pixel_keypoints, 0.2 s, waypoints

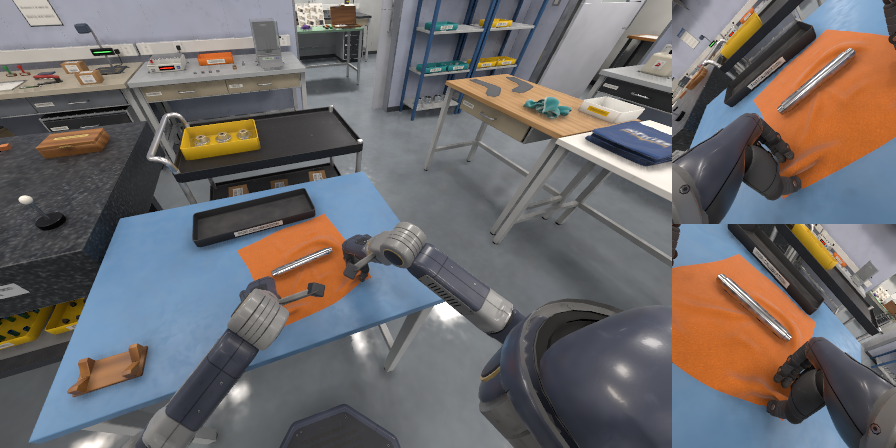R 48 121 668, -1 69 72, -57 -60 56, 24, tips 15 9 124, 21 48 125, 4 48 125, -12 50 122, -28 49 110. L -149 203 588, 0 68 73, 42 66 -62, 25, tips 15 -9 124, 21 -47 125, 4 -50 125, -12 -47 122, -28 -49 109. Base. Camera 1378, 0 -70 -72

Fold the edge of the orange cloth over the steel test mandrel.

R520515481519562495515554475t504541489i498487493m500493496r500497500l500500500 L425580476437624493435614468t503468494i499509496m500507498r500500500l500499500 B500500500
